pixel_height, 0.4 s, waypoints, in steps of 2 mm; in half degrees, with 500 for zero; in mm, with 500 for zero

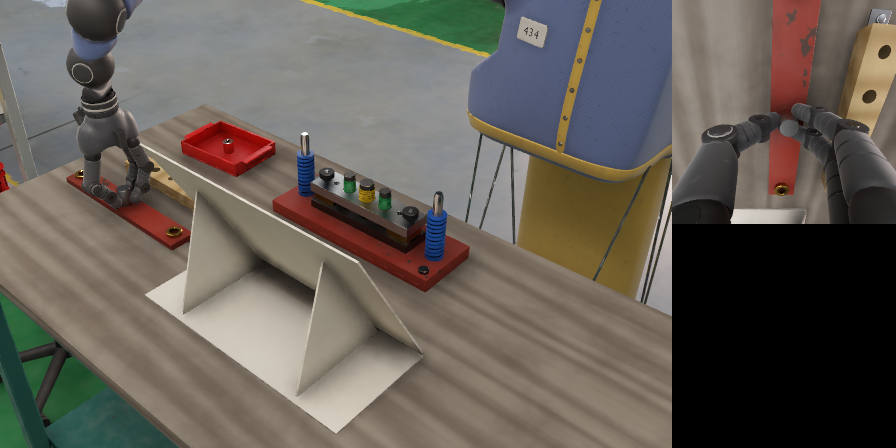R -408 767 1184, 2 100 2, 67 -3 74, 11, tips 0 -15 176, 15 19 178, -15 17 177. Camera 1651, -1 58 82, 100 1 0

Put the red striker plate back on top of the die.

R120189448500500500489t500531482i500474489m500476490
